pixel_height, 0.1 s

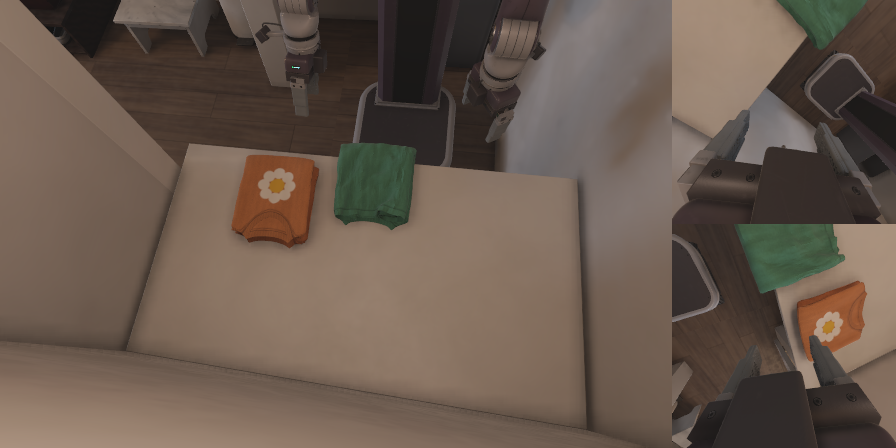R -136 757 570, -7 95 -30, -21 -31 -93, 70. L 236 767 508, 0 100 0, -37 0 93, 94. Base. Camera 916, -9 94 34, 100 9 0

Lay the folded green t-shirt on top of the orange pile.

R314101150489495501500 L480116150 B500500500
